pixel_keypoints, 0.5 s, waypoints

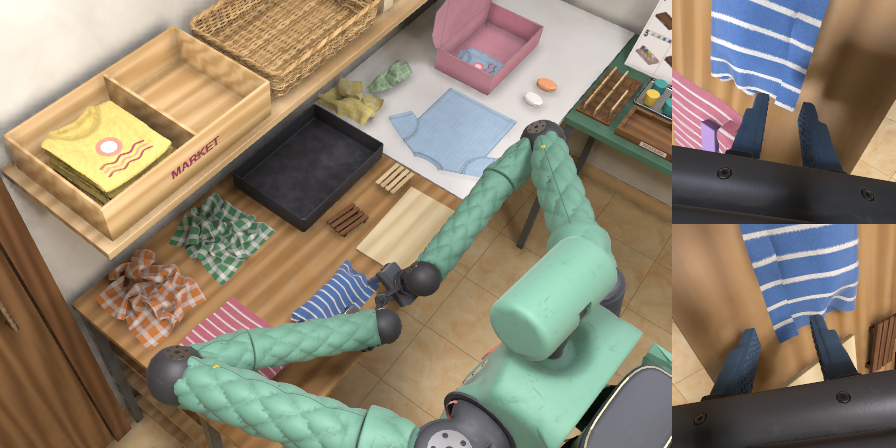R 115 176 1903, -47 20 86, -61 -78 -15, 46. L 10 277 1820, -48 19 86, 61 77 18, 28. Base. Camera 2474, 4 -61 -80

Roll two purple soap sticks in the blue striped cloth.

R540559487536600484513566493 L491675463480696466464671467 B500500500
